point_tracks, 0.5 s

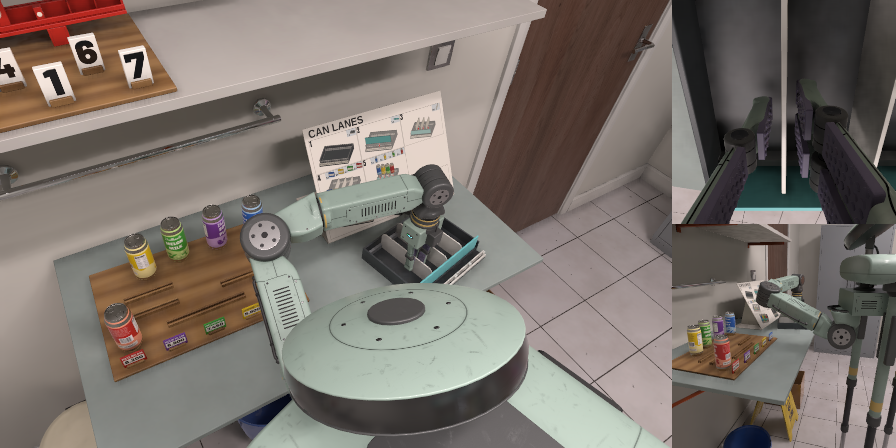R 190 90 1183, -5 69 72, 74 -46 49, 17. Base. Camera 948, 4 -69 -72
0: (421.1, 226.4, 1.097)
1: (407.4, 263.7, 1.174)
2: (417.3, 256.1, 1.192)
base: (0.000, 0.000, 0.000)

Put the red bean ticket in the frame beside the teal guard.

0: (419.7, 215.2, 1.059)
1: (405.4, 254.1, 1.138)
2: (416.2, 246.9, 1.155)
